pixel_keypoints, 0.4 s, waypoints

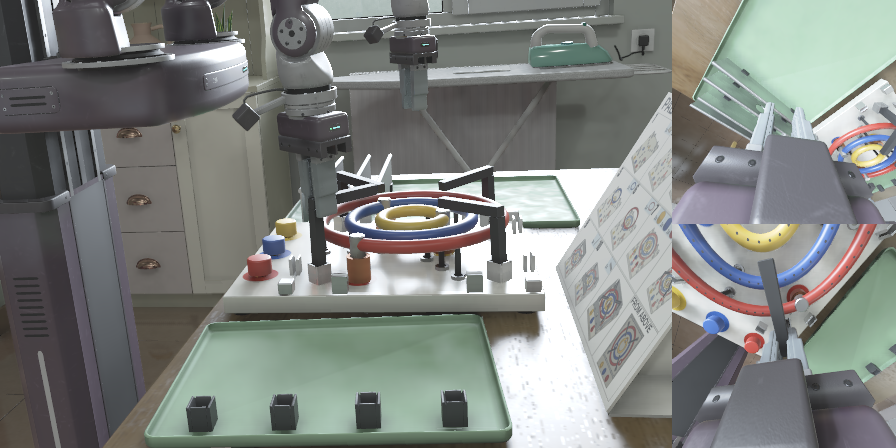R -20 -25 979, 10 95 30, 60 19 -78, 14. L 147 -228 1402, 7 96 28, 39 23 -89, 28. Base. Camera 383, -7 -96 -28

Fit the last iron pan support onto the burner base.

R474355505480486499489491510 L574221500 B500500500
